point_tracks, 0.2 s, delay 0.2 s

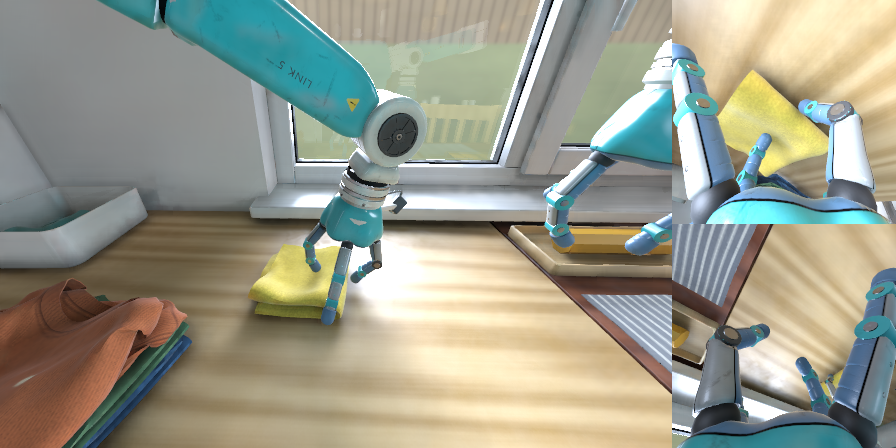R 256 14 231, -1 87 49, -98 -10 17, 45, tips 0 -30 123, 96 0 109, 0 29 123, -93 0 111. L 1 71 370, -24 82 52, 96 28 1, 47, tips 0 30 123, 96 0 108, 0 -30 124, -96 0 108. Base. Head 0 30. Camera 275, 0 -87 -50
0: (693.5, 97.1, 0.172)
1: (641.8, 241.8, 0.226)
2: (562.4, 233.9, 0.237)
3: (0.000, -0.030, 0.123)
4: (0.096, 0.000, 0.109)
5: (0.000, 0.029, 0.123)
6: (-0.093, 0.000, 0.111)
10: (358.0, 201.5, 0.308)
11: (356.4, 275.1, 0.370)
12: (314.5, 263.2, 0.370)
13: (0.000, 0.030, 0.123)
14: (0.096, 0.000, 0.108)
15: (0.000, -0.030, 0.124)
16: (-0.096, 0.000, 0.108)
base: (0.000, 0.000, 0.000)
head: (0.000, 0.524)

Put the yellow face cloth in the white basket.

0: (693.5, 97.1, 0.172)
1: (641.8, 241.8, 0.226)
2: (562.5, 234.0, 0.237)
5: (0.000, 0.028, 0.123)
6: (-0.096, 0.000, 0.109)
10: (358.6, 205.9, 0.311)
11: (356.1, 278.2, 0.373)
12: (314.8, 266.4, 0.372)
14: (0.097, 0.000, 0.108)
15: (0.000, -0.029, 0.124)
16: (-0.097, 0.000, 0.108)
head: (0.000, 0.523)
